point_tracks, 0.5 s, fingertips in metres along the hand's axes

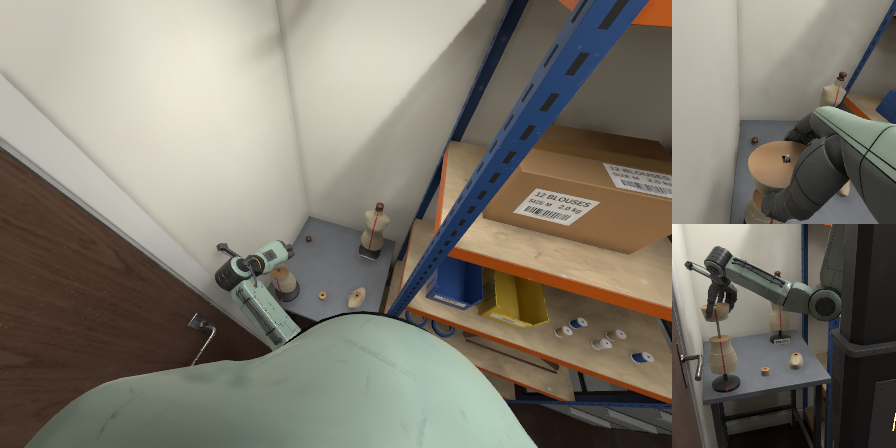R -244 126 844, -25 33 91, 75 -53 40, 73, tips 20 10 149, 27 101 150, 5 105 150, -16 100 145. Base. Head 21 52. Camera 1085, 0 -61 -79
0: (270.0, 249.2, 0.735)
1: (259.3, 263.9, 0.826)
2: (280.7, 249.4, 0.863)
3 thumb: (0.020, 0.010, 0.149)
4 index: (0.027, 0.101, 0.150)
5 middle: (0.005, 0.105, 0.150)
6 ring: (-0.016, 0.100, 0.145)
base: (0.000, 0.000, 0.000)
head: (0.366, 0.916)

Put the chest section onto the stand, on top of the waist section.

0: (275.1, 260.7, 0.798)
1: (266.3, 272.0, 0.891)
2: (282.8, 260.4, 0.923)
3 thumb: (0.019, 0.038, 0.145)
4 index: (0.027, 0.088, 0.149)
5 middle: (0.005, 0.093, 0.149)
6 ring: (-0.016, 0.096, 0.145)
